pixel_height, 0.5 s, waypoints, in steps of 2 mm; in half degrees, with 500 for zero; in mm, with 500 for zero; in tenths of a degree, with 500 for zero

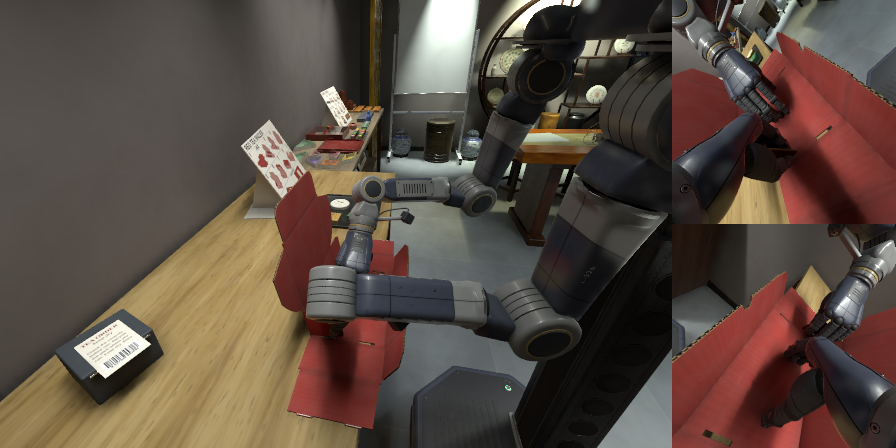R 32 502 563, -12 99 2, -21 -1 -98, 92, tips 15 -7 124, 20 100 125, 3 98 125, -13 100 122, -27 99 105. L -22 490 427, -22 98 5, -22 0 -98, 0, tips 15 -41 123, 20 -53 124, 3 -53 124, -12 -54 120, -27 -54 109. Base. Camera 1317, -2 49 87, 100 4 0

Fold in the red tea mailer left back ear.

R357291402501499499497t500503500i501499500m500501500r500500500l500500500 L334337404500499499500t505469484i499519491m501508497r500502500l500502500 B500500500
